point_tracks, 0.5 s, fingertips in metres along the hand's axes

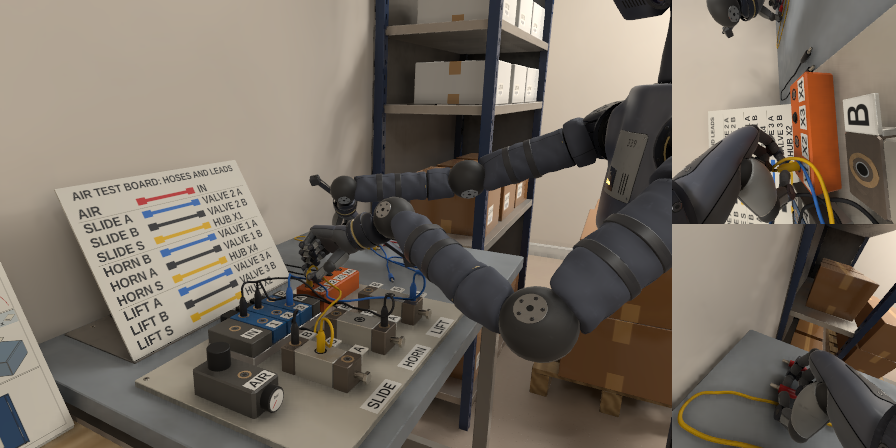R 2 46 1453, -32 85 43, 52 -22 83, 0, tips 18 38 106, 18 59 108, 7 45 63, -10 43 56, -22 42 51. L -62 104 954, -71 70 -2, 33 31 -89, 1, tips 17 -34 106, 19 -55 109, 6 -46 63, -11 -43 56, -22 -42 51. Base. Camera 1251, 0 -97 -25
0: (349.0, 203.4, 1.402)
1: (333.7, 239.5, 1.445)
2: (337.3, 237.8, 1.461)
3 thumb: (0.018, 0.038, 0.106)
4 index: (0.018, 0.059, 0.108)
5 middle: (0.007, 0.045, 0.063)
6 ring: (-0.010, 0.043, 0.056)
7 little: (-0.022, 0.042, 0.051)
10: (346.9, 233.0, 0.957)
11: (304.3, 279.0, 0.945)
12: (301.4, 274.7, 0.964)
13 thumb: (0.017, -0.034, 0.106)
14 index: (0.019, -0.055, 0.109)
15 middle: (0.006, -0.046, 0.063)
16 ring: (-0.011, -0.043, 0.056)
17 little: (-0.022, -0.042, 0.051)
base: (0.000, 0.000, 0.000)

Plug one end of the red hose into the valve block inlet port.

0: (348.7, 204.4, 1.402)
1: (333.5, 240.5, 1.445)
2: (337.0, 238.8, 1.462)
3 thumb: (0.020, 0.057, 0.093)
4 index: (0.022, 0.039, 0.095)
5 middle: (0.007, 0.044, 0.063)
6 ring: (-0.010, 0.043, 0.055)
7 little: (-0.021, 0.041, 0.051)
10: (346.4, 233.5, 0.958)
11: (304.9, 280.9, 0.940)
12: (300.2, 273.9, 0.970)
13 thumb: (0.017, -0.027, 0.108)
14 index: (0.017, -0.068, 0.107)
15 middle: (0.006, -0.044, 0.075)
16 ring: (-0.010, -0.041, 0.065)
17 little: (-0.021, -0.040, 0.058)
